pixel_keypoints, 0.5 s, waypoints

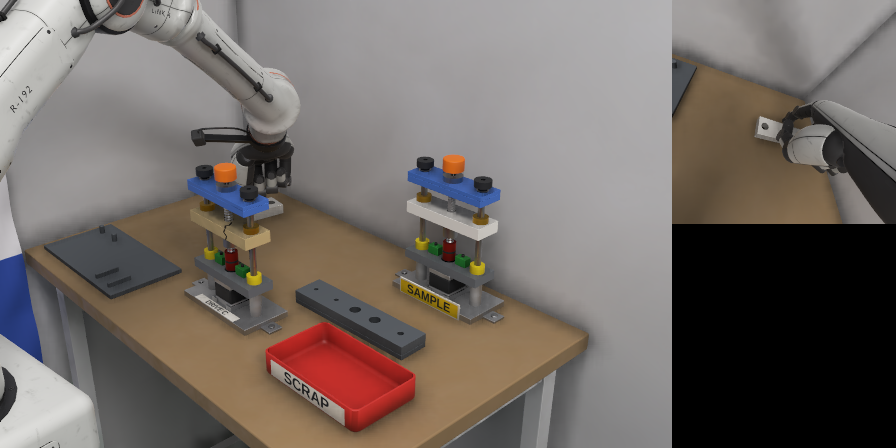R -150 -9 1504, 1 91 42, -23 -41 88, 0, tips 46 111 134, 41 156 172, 7 57 91, -14 53 83, -31 53 78. Base. Camera 651, -1 -91 -42

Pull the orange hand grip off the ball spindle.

R413384495417481495416474495t501501500i500500499m500500500r499500500l500500500 B500500500
